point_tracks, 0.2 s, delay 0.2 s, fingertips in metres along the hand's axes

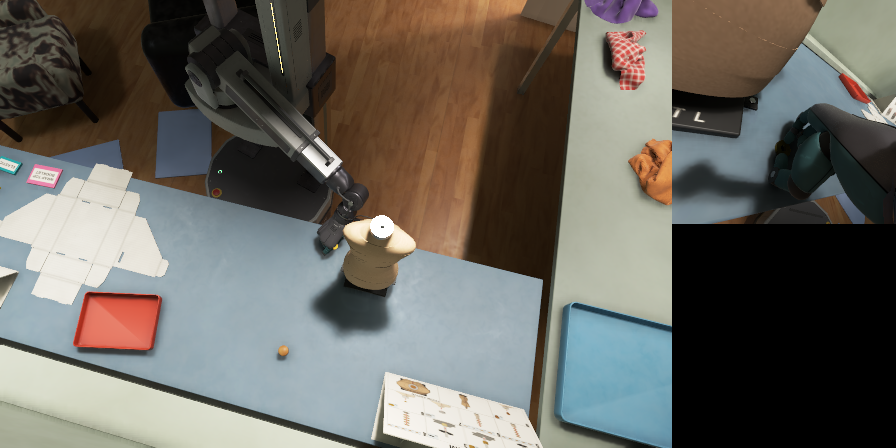R -7 73 1509, 0 35 94, -69 68 -25, 1, tips 18 32 103, 19 64 104, 7 32 75, -8 28 69, -16 30 59. Base. Camera 2178, 0 -34 -94
0: (332.9, 232.9, 1.397)
1: (335.1, 242.4, 1.512)
2: (330.7, 246.7, 1.506)
3 thumb: (0.018, 0.032, 0.103)
4 index: (0.019, 0.064, 0.104)
5 middle: (0.007, 0.032, 0.075)
6 ring: (-0.008, 0.028, 0.069)
7 little: (-0.016, 0.030, 0.059)
base: (0.000, 0.000, 0.000)

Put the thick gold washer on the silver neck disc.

0: (332.9, 232.8, 1.396)
1: (335.0, 242.3, 1.511)
2: (330.9, 246.5, 1.506)
3 thumb: (0.018, 0.036, 0.102)
4 index: (0.018, 0.060, 0.103)
5 middle: (0.007, 0.033, 0.074)
6 ring: (-0.008, 0.029, 0.065)
7 little: (-0.017, 0.031, 0.060)
